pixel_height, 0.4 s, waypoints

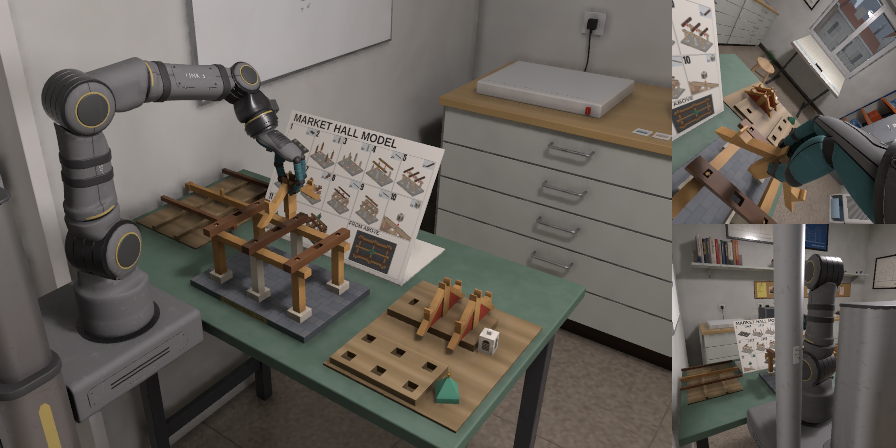R -91 557 1177, 1 100 0, 79 0 -62, 9, tips 13 27 104, 18 49 105, 4 49 105. Base. Camera 803, 0 48 88, 100 0 0

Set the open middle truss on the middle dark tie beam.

R274192228500500501491t501511496i499493498m500496498 B500500500
